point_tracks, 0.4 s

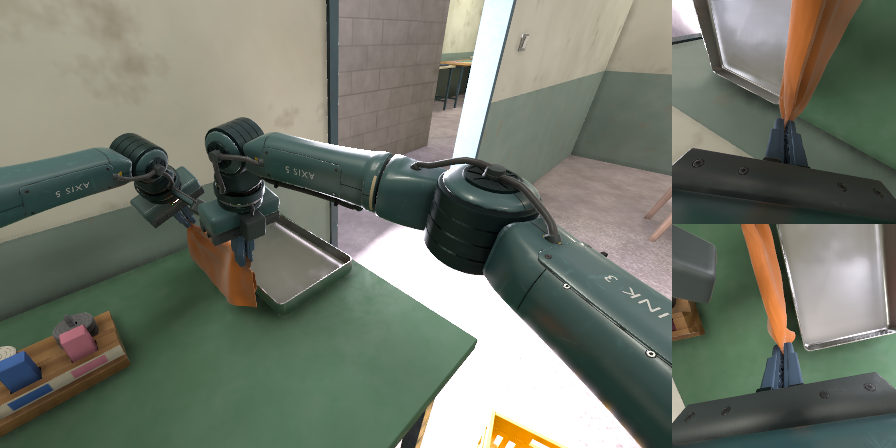R -160 57 532, -15 76 63, 73 -35 59, 3. L -317 -9 656, -8 44 90, -67 65 -37, 3. Base. Head -6 31. Camera 472, 0 -85 -52
0: (239.4, 199.7, 0.457)
1: (236.7, 258.5, 0.526)
2: (248.7, 253.0, 0.539)
10: (162.8, 188.6, 0.549)
11: (182.0, 222.2, 0.652)
12: (191.1, 215.3, 0.661)
base: (0.000, 0.000, 0.000)
head: (-0.101, 0.549)

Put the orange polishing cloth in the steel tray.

0: (275.5, 214.5, 0.512)
1: (265.1, 266.6, 0.577)
2: (276.0, 261.6, 0.592)
10: (195.0, 210.3, 0.594)
11: (208.9, 233.1, 0.704)
12: (217.2, 225.2, 0.711)
head: (-0.100, 0.551)
